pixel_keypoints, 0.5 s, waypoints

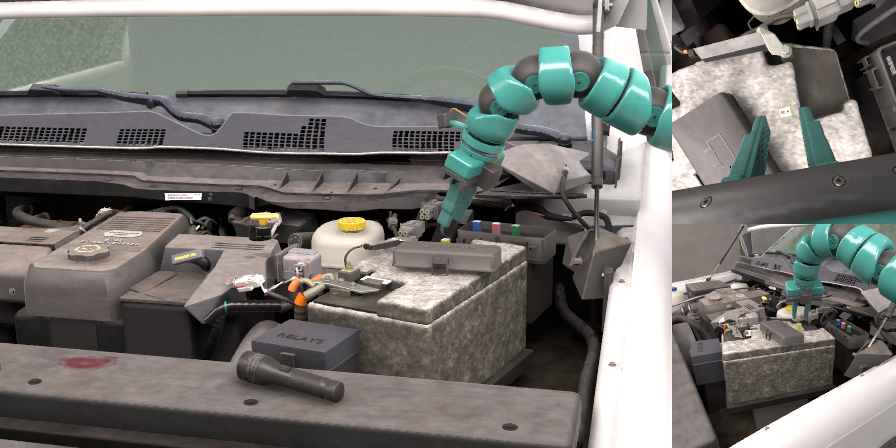R 189 -14 1834, -30 83 47, 60 -22 77, 30. Camera 1657, -3 -97 -26

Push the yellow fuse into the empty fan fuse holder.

R637428509603525508619514509
